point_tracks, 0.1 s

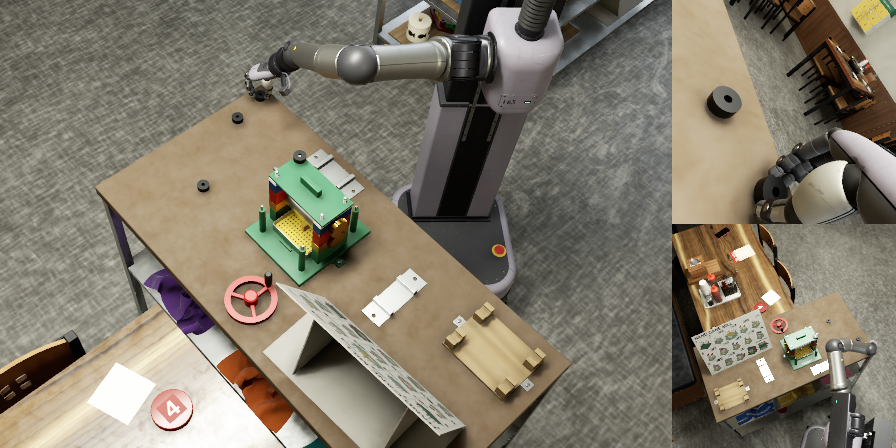R -203 -344 2147, -6 54 84, -95 -29 12, 22, tips 11 21 106, 18 55 107, 2 56 108, -10 73 102. Base. Camera 1646, 6 -54 -84
0: (257.8, 61.6, 2.046)
1: (266.1, 95.6, 2.144)
2: (251.3, 91.5, 2.149)
3: (0.011, 0.021, 0.106)
4: (0.018, 0.055, 0.107)
5: (0.002, 0.056, 0.108)
6: (-0.010, 0.073, 0.102)
base: (0.000, 0.000, 0.000)

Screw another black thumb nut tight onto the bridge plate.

0: (258.0, 52.3, 2.008)
1: (264.0, 86.5, 2.108)
2: (254.0, 84.2, 2.110)
3: (0.012, 0.049, 0.097)
4: (0.017, 0.042, 0.103)
5: (0.004, 0.043, 0.103)
base: (0.000, 0.000, -0.001)
